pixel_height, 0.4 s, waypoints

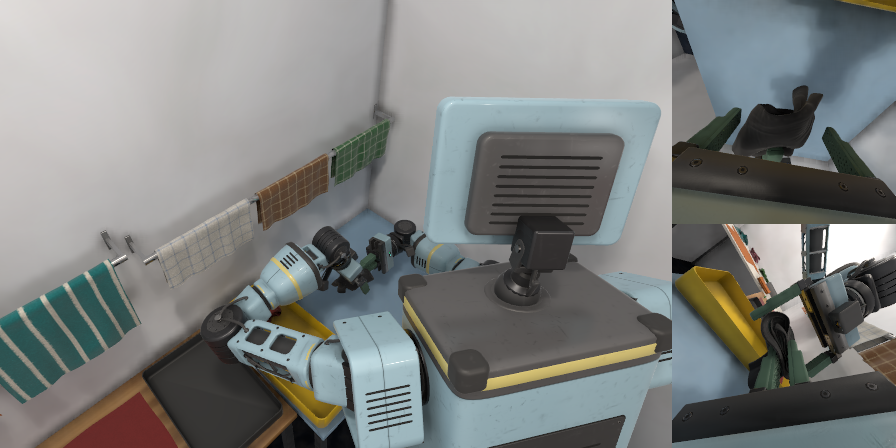R 88 930 764, -70 0 -71, -19 -97 18, 12. L 61 939 747, 28 93 26, -69 1 72, 110. Base. Camera 1099, 2 70 72, 100 -2 0

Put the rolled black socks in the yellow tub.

R359270170500500500497 L350278152500500500500 B500500500
